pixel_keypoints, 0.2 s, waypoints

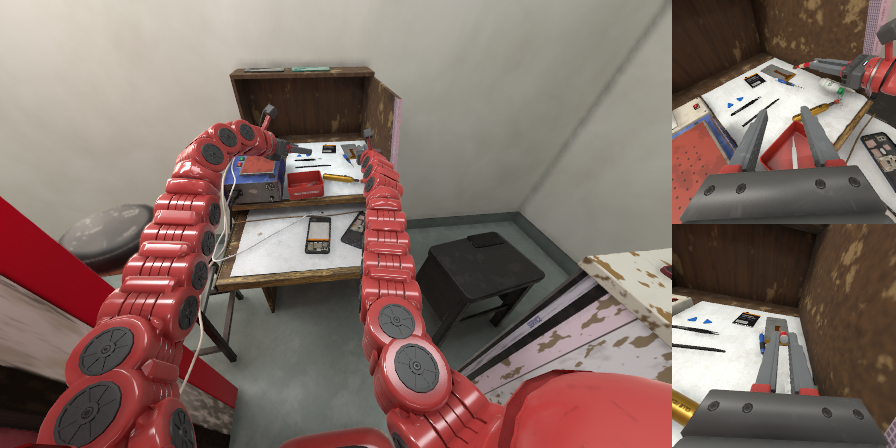R 99 -288 847, -9 -54 84, 99 -14 2, 12. L -111 -241 724, 52 -17 83, 81 39 -43, 48. Camera 508, 0 -74 -68

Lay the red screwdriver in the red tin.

R530402513520388511525386510 L437381500
